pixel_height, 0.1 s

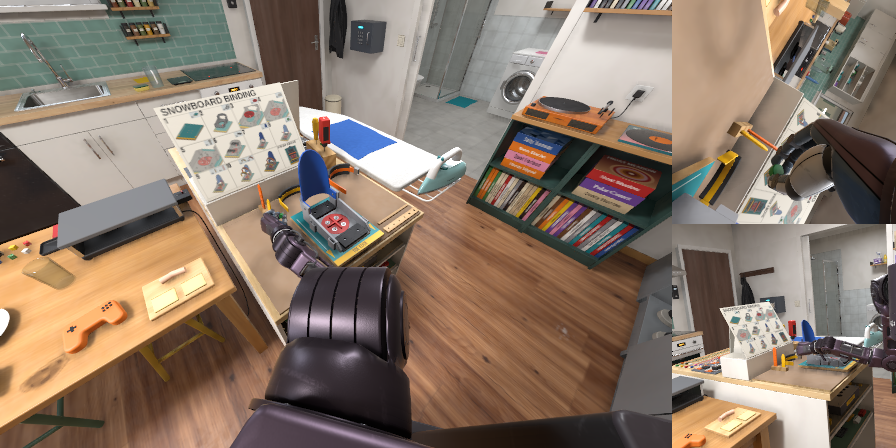R -175 493 504, 15 26 95, -99 -2 16, 8, tips 13 28 105, 20 49 105, 5 47 105, -8 36 47, -18 35 43. Base. Head -78 46. Camera 613, 0 72 69, 100 0 0

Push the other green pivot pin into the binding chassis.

R281213112505514491492t500514496i499495498m500491496r500499500l500500500 B500500500
